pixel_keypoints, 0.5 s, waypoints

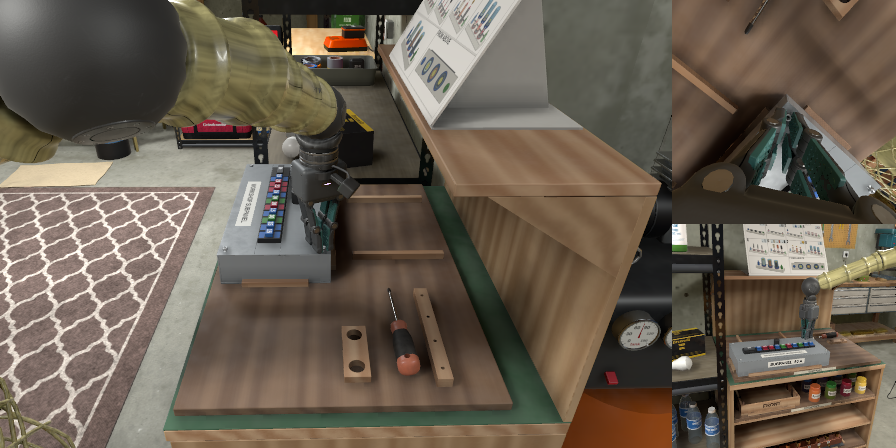R -30 24 876, -1 86 50, -89 22 -41, 8. Camera 558, 1 -86 -50

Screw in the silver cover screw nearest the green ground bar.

R492429498497523486487518510
